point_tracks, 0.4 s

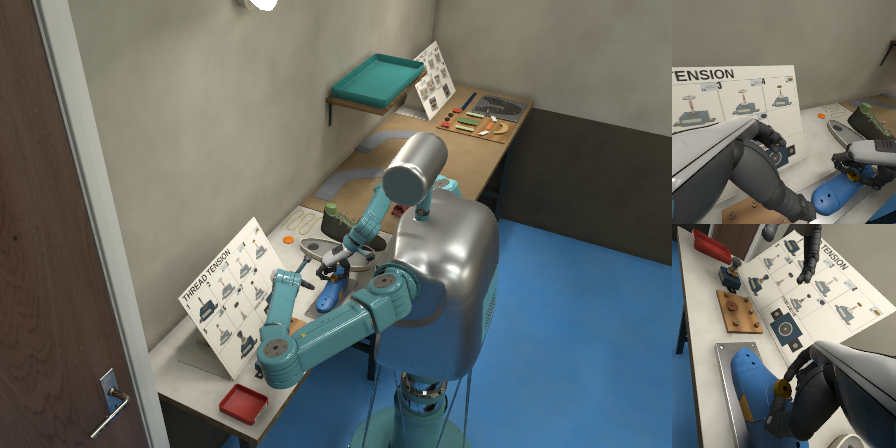R -9 183 2014, -2 81 59, -99 5 -10, 15, tips 17 25 107, 17 67 108, 7 44 63. L -115 173 1833, 48 28 83, 81 22 -54, 85, tips 15 3 125, 21 -96 125, 4 -96 126. Base. Camera 1405, 2 -81 -59
0: (332.9, 250.2, 1.943)
1: (337.7, 278.5, 2.016)
2: (327.0, 279.2, 2.013)
3: (0.017, 0.025, 0.107)
4: (0.017, 0.067, 0.108)
5: (0.007, 0.044, 0.063)
10: (273.5, 272.7, 1.733)
11: (310.1, 286.2, 1.805)
12: (282.8, 276.5, 1.861)
13: (0.015, 0.003, 0.125)
14: (0.021, -0.096, 0.125)
15: (0.004, -0.096, 0.126)
base: (0.000, 0.000, 0.000)

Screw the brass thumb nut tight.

0: (332.9, 250.2, 1.942)
1: (336.0, 276.3, 2.024)
2: (328.8, 281.7, 2.001)
3: (0.016, 0.025, 0.106)
4: (0.016, 0.068, 0.108)
5: (0.007, 0.044, 0.069)
10: (273.5, 272.6, 1.733)
11: (310.1, 286.1, 1.805)
12: (282.7, 276.4, 1.862)
13: (0.016, 0.004, 0.125)
15: (0.004, -0.097, 0.126)
